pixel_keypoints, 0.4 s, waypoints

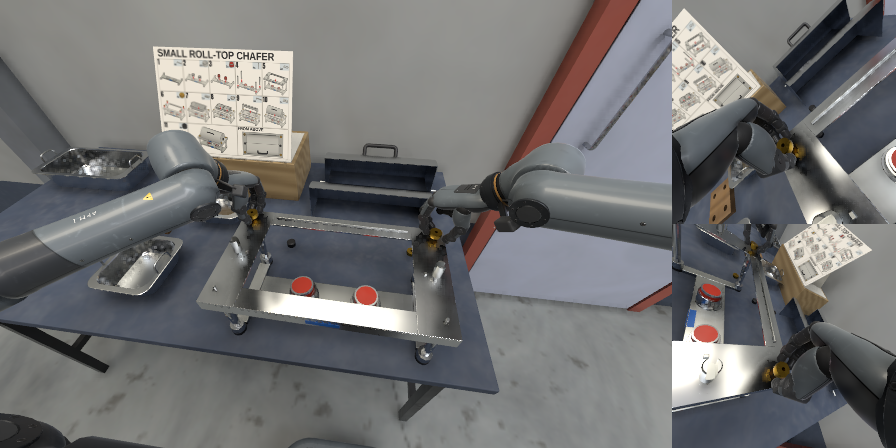R 216 18 558, 0 69 72, -70 -52 49, 24, tips 17 27 123, 25 69 125, 6 67 124, -13 41 60. L -193 -24 603, -1 72 70, -27 67 -69, 22, tips 16 -29 123, 25 -68 124, 6 -67 124, -14 -43 56. Base. Camera 602, 0 -70 -71

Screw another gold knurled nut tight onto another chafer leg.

R620442499606511516595508483t502519496i499489498m500491498r500500504 L402415500417490506416474497t501500500i500502501m500501501r500503510 B500500500
